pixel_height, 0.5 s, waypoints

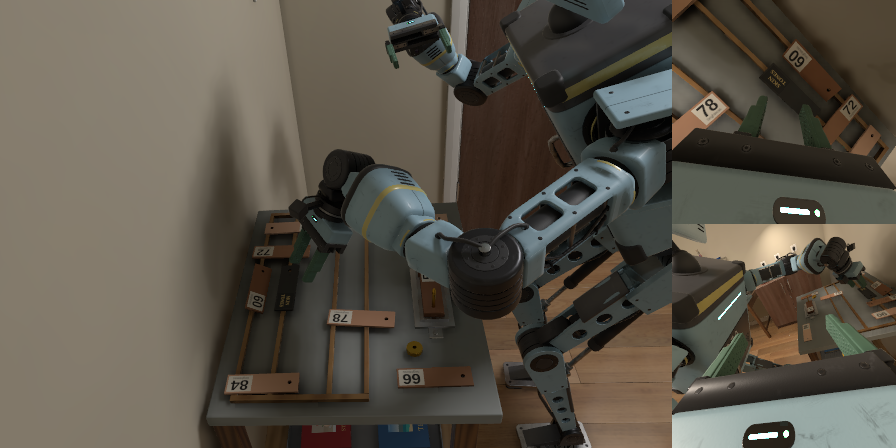R 152 483 1199, 9 15 -98, -98 19 -6, 110. L -123 689 747, -49 85 -18, -47 -8 88, 46. Base. Camera 754, -5 62 78, 100 9 0

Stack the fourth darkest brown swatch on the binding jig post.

R421054271 L272263057508431497500
